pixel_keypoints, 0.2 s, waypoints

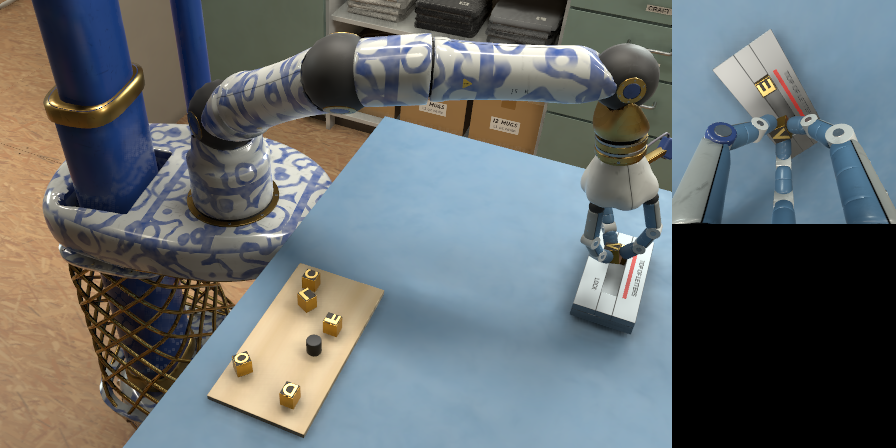R 374 32 980, 18 79 58, 4 59 -81, 15, tips 0 -17 146, 11 6 145, -14 8 146. Base. Camera 1604, 0 -75 -66

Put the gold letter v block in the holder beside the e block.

R787425505779528498784543510t500509496i499498499m507490495 B500500500
